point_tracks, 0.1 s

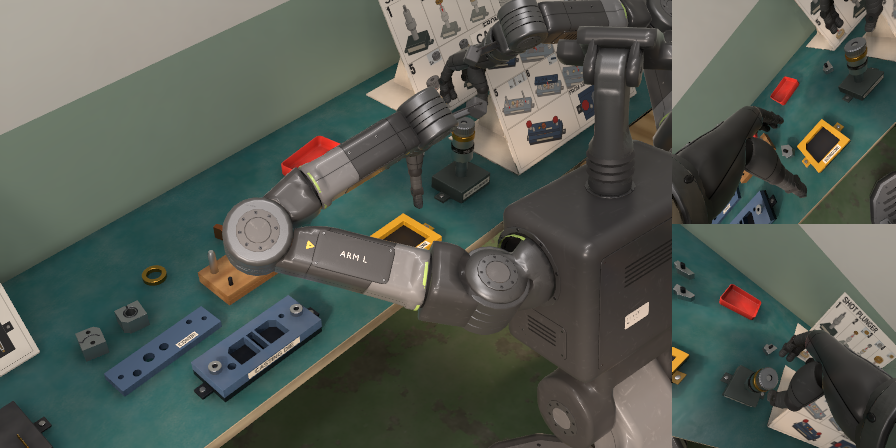R 241 -229 1646, 5 76 65, -66 -47 59, 56, tips 15 11 124, 24 82 126, 6 83 125, -10 40 66, -22 39 60. L 108 -71 1479, 5 76 65, 45 57 -69, 96, tips 15 12 123, 21 -106 124, 4 -106 125, -13 -107 122, -28 -104 102. Base. Camera 1108, -5 -76 -65
0: (466.6, 44.4, 1.568)
1: (478.7, 109.2, 1.624)
2: (448.5, 93.4, 1.669)
3: (0.015, 0.011, 0.124)
4: (0.024, 0.082, 0.126)
5: (0.006, 0.083, 0.125)
6: (-0.010, 0.040, 0.066)
7: (-0.022, 0.039, 0.060)
10: (399.2, 122.0, 1.401)
11: (416.9, 200.0, 1.439)
12: (382.4, 163.2, 1.519)
13: (0.015, 0.012, 0.123)
14: (0.021, -0.106, 0.124)
15: (0.004, -0.106, 0.125)
16: (-0.013, -0.107, 0.122)
17: (-0.028, -0.104, 0.102)
base: (0.000, 0.000, 0.000)

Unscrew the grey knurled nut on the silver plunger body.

0: (466.6, 44.3, 1.570)
1: (478.7, 109.0, 1.626)
2: (448.6, 93.3, 1.671)
10: (399.3, 121.5, 1.402)
11: (417.0, 199.5, 1.440)
12: (382.6, 162.9, 1.521)
